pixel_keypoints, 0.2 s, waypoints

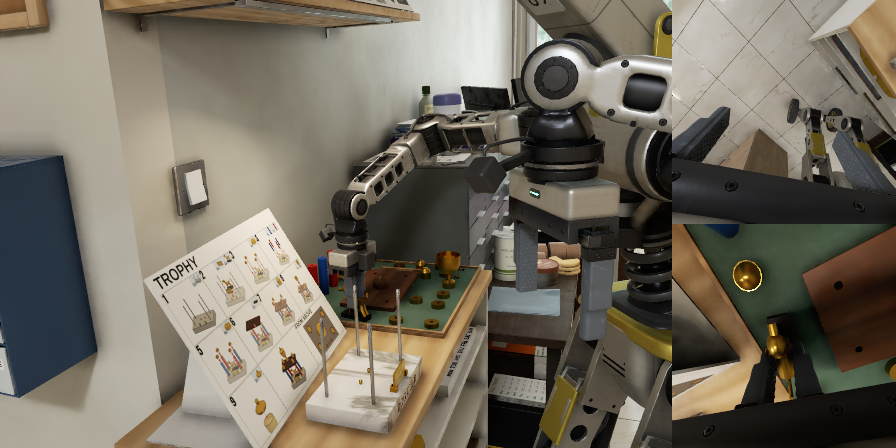R 42 163 1293, 6 97 25, 59 -24 77, 18. L 210 73 579, 6 97 25, -18 -24 96, 110. Base. Camera 535, -6 -97 -25

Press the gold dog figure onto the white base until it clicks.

R514522496515605502520600491 L721426501 B500500500
